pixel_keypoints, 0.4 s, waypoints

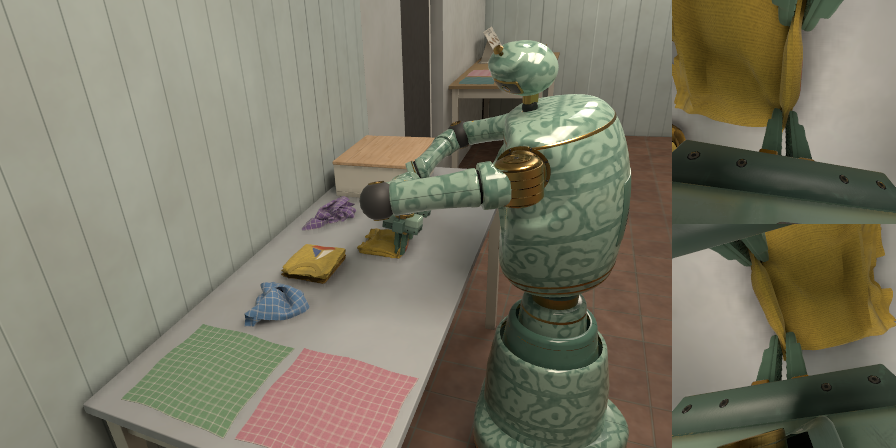R 235 35 1627, -11 96 28, -89 -21 40, 7. L 197 80 1542, -3 90 43, 88 22 -41, 7. Base. Camera 1558, -9 -90 -43

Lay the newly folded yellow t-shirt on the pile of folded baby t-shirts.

R553399486555456481550456480 L538417489542476482537474481
